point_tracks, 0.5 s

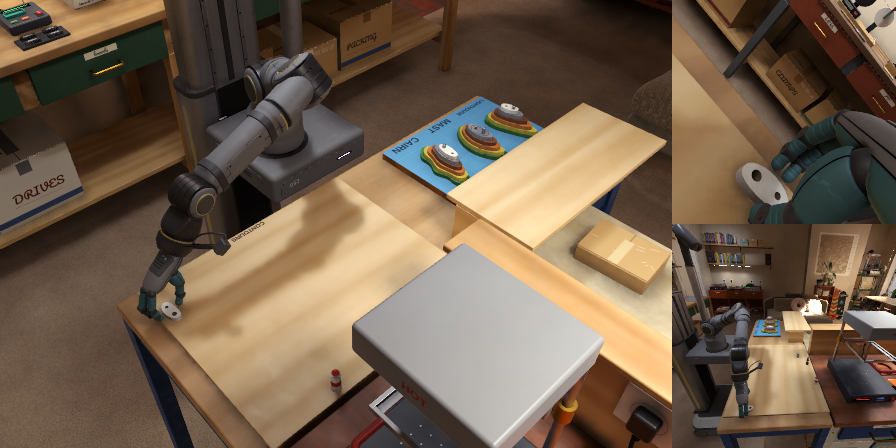R -300 149 1148, 3 73 69, -68 51 -52, 31, tips 13 18 104, 17 61 105, 3 60 105. Base. Camera 916, -2 -73 -69
0: (152.5, 260.4, 1.065)
1: (178.8, 298.3, 1.161)
2: (155.6, 314.7, 1.135)
3: (0.013, 0.018, 0.104)
4: (0.017, 0.061, 0.105)
5: (0.003, 0.060, 0.105)
base: (0.000, 0.000, 0.000)

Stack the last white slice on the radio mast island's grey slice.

0: (153.1, 261.8, 1.068)
1: (173.5, 303.6, 1.157)
2: (162.1, 311.7, 1.144)
3: (0.013, 0.026, 0.104)
4: (0.017, 0.054, 0.105)
5: (0.003, 0.053, 0.105)
